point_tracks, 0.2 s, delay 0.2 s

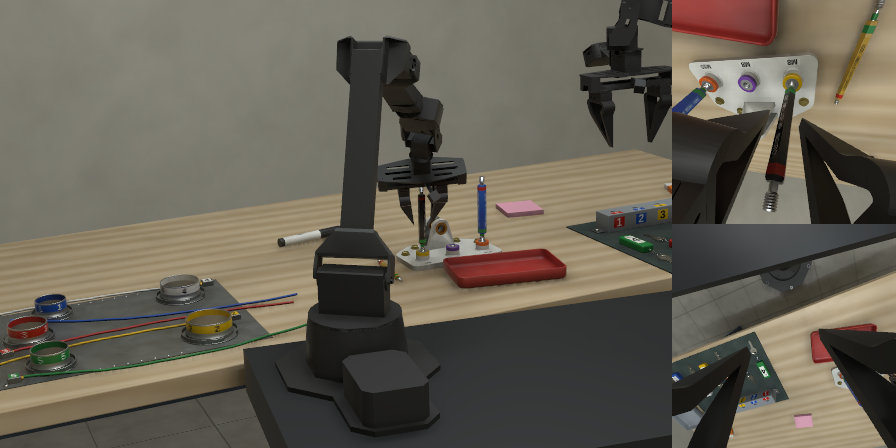R 457 -136 1745, 6 96 26, -96 13 -25, 66. L 150 -15 1960, 6 74 67, -100 9 -2, 30. Camera 638, -4 -96 -28
0: (629.0, 58.4, 1.714)
1: (653.0, 132.6, 1.756)
2: (603.7, 138.6, 1.735)
10: (420.4, 161.1, 1.879)
11: (406.8, 215.9, 1.959)
12: (435.0, 213.2, 1.960)

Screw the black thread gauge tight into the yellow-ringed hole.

0: (629.0, 58.4, 1.715)
1: (653.0, 132.6, 1.756)
2: (603.7, 138.6, 1.735)
10: (437.7, 159.8, 1.889)
11: (414.8, 217.3, 1.953)
12: (426.5, 213.8, 1.968)
